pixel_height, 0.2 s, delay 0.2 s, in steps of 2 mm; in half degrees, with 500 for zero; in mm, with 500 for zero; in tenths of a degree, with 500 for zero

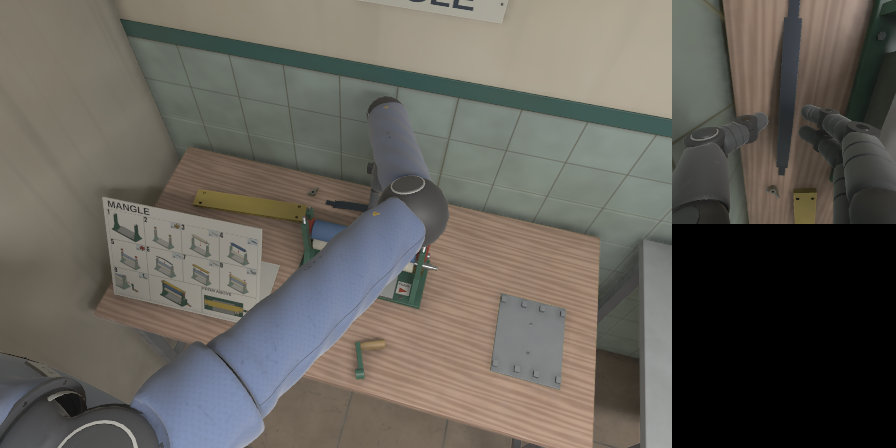R 107 1268 872, 0 100 1, -30 1 -95, 42, tips 0 -33 177, 15 32 179, -15 31 178. Base. Camera 2125, -2 85 53, 100 2 0

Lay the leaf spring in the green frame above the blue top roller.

R379205416499500501495t500504499i500496499m500497499 B500500500
